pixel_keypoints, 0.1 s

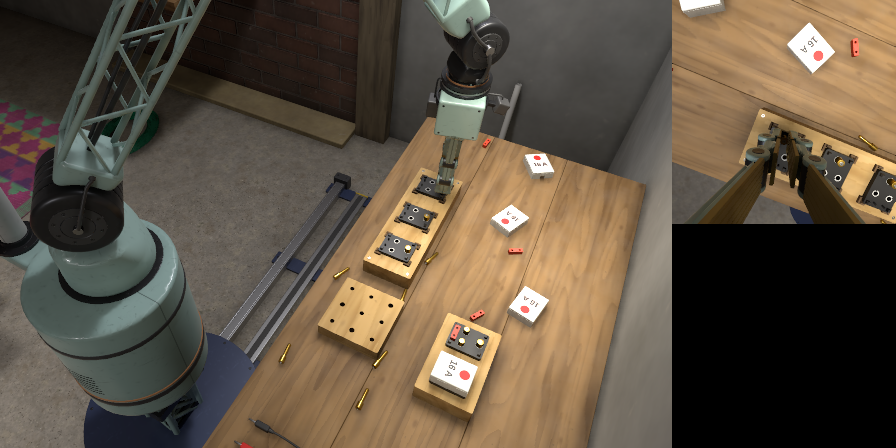R 232 -92 1162, 0 66 75, -24 73 -64, 10. Base. Camera 886, 0 -66 -75

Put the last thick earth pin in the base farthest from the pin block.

R616369500607423504606446496
